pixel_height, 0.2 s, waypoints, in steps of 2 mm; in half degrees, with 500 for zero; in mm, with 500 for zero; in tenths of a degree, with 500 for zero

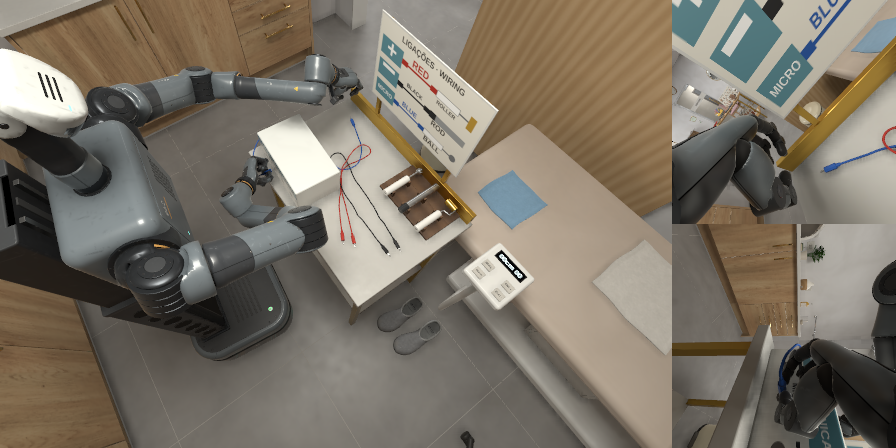R -229 985 633, 63 63 45, -42 -21 88, 0, tips 16 34 107, 25 56 109, 6 45 64, -14 43 56. L 35 883 871, -5 98 21, -84 7 -54, 10, tips 18 -28 107, 26 -65 109, 6 -44 75, -13 -40 67. Base. Camera 1827, 0 92 40, 100 0 0

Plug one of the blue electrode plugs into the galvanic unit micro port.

R271169420500501500500t503516492i499485490m500500500r500500500 L345095471499500500500t500500500i500500500m500500500r500500500 B500500500
